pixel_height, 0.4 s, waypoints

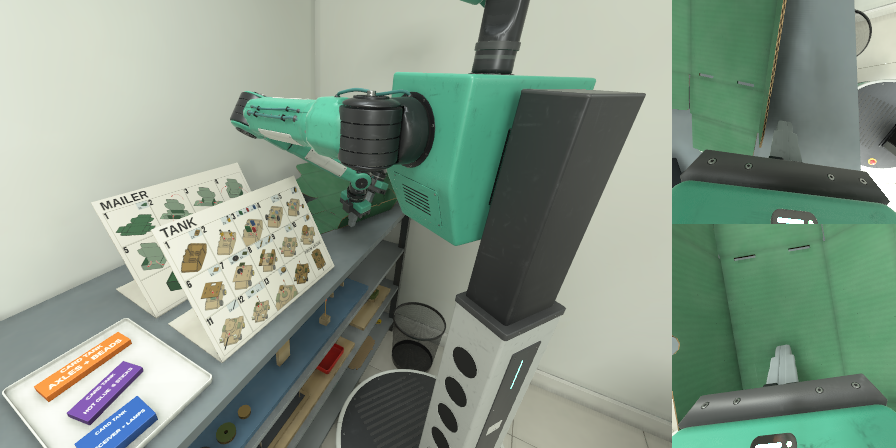R 147 529 1244, -31 93 -19, -64 -6 76, 0. L 73 506 1021, -6 96 29, 63 26 -73, 0. Base. Camera 547, 1 45 89, 100 -3 0

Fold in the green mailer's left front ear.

R366208002501500500501 L346219041500500500500 B500500500
